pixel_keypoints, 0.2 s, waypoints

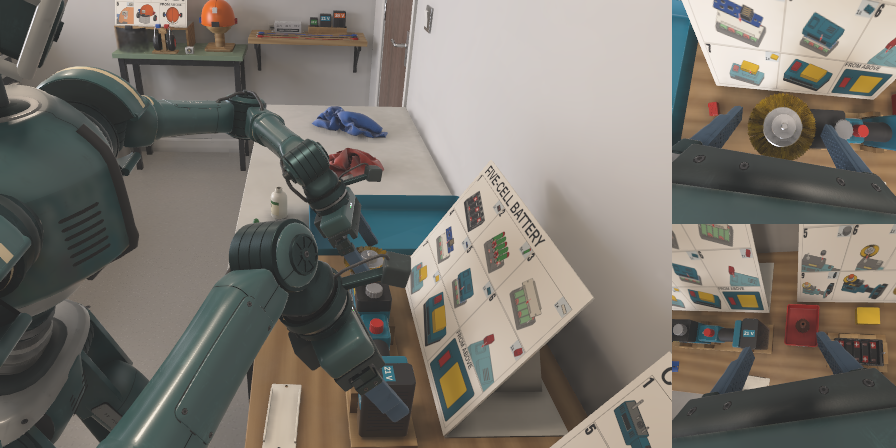R 46 165 573, 48 66 58, 30 49 -81, 88. L 59 60 926, 52 76 39, -10 50 -86, 110. Base. Camera 1511, 4 -86 -51

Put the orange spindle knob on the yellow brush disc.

R487631500 L497452490531554509533513473
